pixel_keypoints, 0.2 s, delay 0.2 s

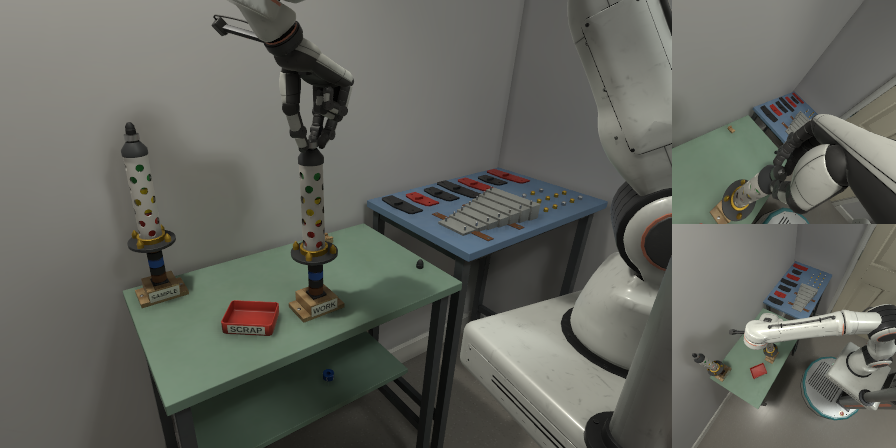R -48 -166 860, 0 90 44, 65 -34 68, 18, tips 21 44 176, 34 86 178, 8 82 177, -15 61 80, -31 59 72. Base. Camera 1330, 0 -91 -42

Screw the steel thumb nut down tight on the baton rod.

R472276503464374508484370496t500499500i500501500m500501500r500500500l501500500 B500500500
